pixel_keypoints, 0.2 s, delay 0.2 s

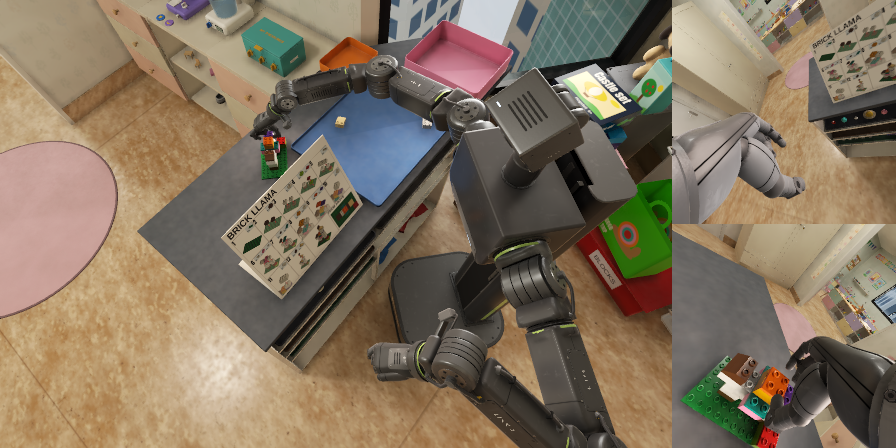R -236 -293 1319, 5 45 89, -100 9 1, 23, tips 13 15 90, 14 64 92, 6 37 62, -8 34 55, -18 33 50. L 103 265 753, 6 44 89, 99 7 -10, 30, tips 13 -10 104, 12 -69 105, 5 -37 63, -8 -34 55, -17 -32 50. Base. Camera 1157, -6 -45 -89

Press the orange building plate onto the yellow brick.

R423336500435371500427373500t501507500i501490500m500500500r500500500l500500500 L555685500565701500536697501t499500501i500500500m500500500r500500499l500500500 B500500500
